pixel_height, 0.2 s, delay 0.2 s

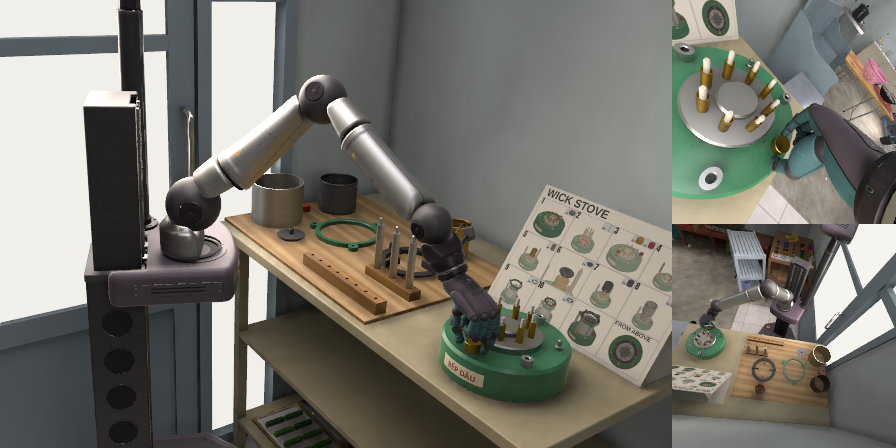R 297 689 1176, -2 100 2, 77 3 -63, 21, tips 16 21 124, 15 72 125, 7 43 70, -10 41 60, -22 41 55. Base. Camera 776, 2 37 93, 100 -6 0

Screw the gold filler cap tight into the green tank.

R473338095500390497501t500500500m500500504r500499505l500499504 B500500500
